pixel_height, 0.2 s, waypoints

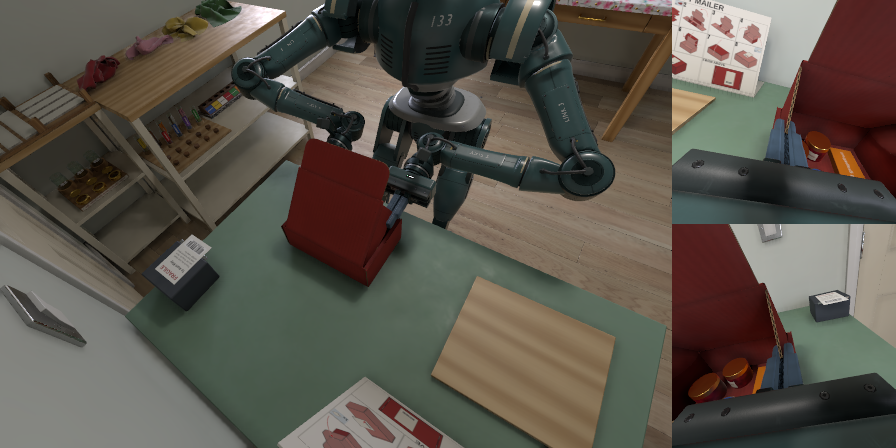R -146 591 556, -54 18 -82, -84 0 55, 3. L 34 589 437, -56 18 -81, -83 0 56, 3. Base. Camera 704, -11 80 59, 99 14 0

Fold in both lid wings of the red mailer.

R309187112500499500501 L387220112499500500502 B500500500
